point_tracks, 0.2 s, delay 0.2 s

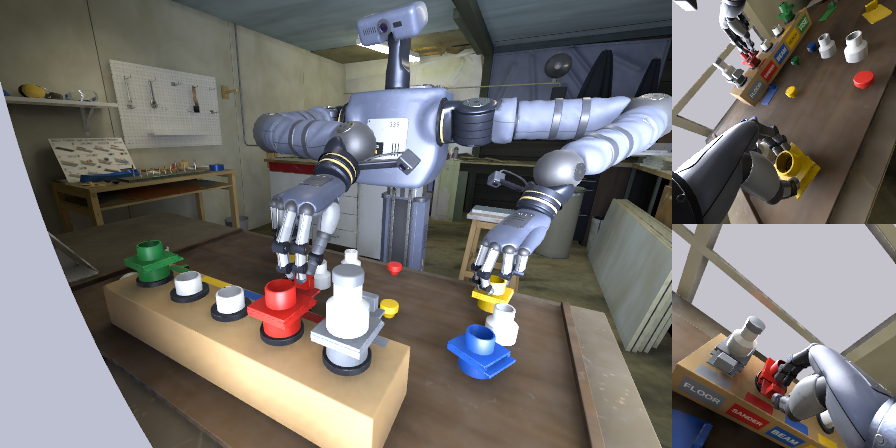R -43 60 398, -17 98 2, -48 -6 -87, 16, tips 15 30 124, 24 61 126, 6 62 126, -10 43 56, -22 42 51. L 288 105 552, 0 96 29, 87 -14 47, 40, tips 15 -19 124, 24 -74 125, 6 -73 125, -10 -40 66, -22 -39 59. Base. Camera 321, 0 -96 -29
0: (317.9, 177.9, 0.395)
1: (309.8, 267.8, 0.414)
2: (293.6, 269.7, 0.382)
3: (0.015, 0.030, 0.124)
4: (0.024, 0.061, 0.126)
5: (0.006, 0.062, 0.126)
6: (-0.010, 0.043, 0.056)
7: (-0.022, 0.042, 0.051)
10: (505.1, 217.1, 0.517)
11: (504.1, 277.2, 0.566)
12: (483.3, 284.7, 0.538)
13: (0.015, -0.019, 0.124)
14: (0.024, -0.074, 0.125)
15: (0.006, -0.073, 0.125)
16: (-0.010, -0.040, 0.066)
17: (-0.022, -0.039, 0.059)
base: (0.000, 0.000, 0.000)

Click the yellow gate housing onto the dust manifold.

0: (304.9, 159.0, 0.431)
1: (303.8, 242.6, 0.458)
2: (288.6, 244.2, 0.404)
3: (0.015, 0.021, 0.124)
4: (0.023, 0.072, 0.126)
5: (0.007, 0.072, 0.126)
6: (-0.010, 0.041, 0.062)
7: (-0.021, 0.040, 0.058)
10: (504.7, 217.6, 0.517)
11: (501.5, 278.5, 0.563)
12: (485.3, 284.3, 0.541)
13: (0.015, -0.025, 0.124)
14: (0.024, -0.066, 0.125)
15: (0.006, -0.065, 0.125)
17: (-0.022, -0.040, 0.058)
